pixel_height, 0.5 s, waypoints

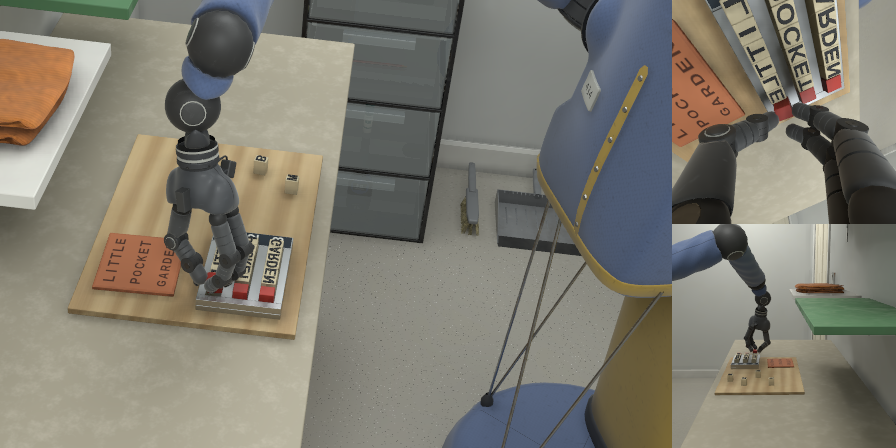R -94 1076 1266, 12 97 -21, 85 -21 -48, 12, tips 0 -18 176, 15 19 178, -15 13 176. Base. Camera 1148, 5 61 79, 100 -9 0

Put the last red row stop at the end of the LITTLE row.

R207277064500500506488t500504498i500491497m500500500 B500500500
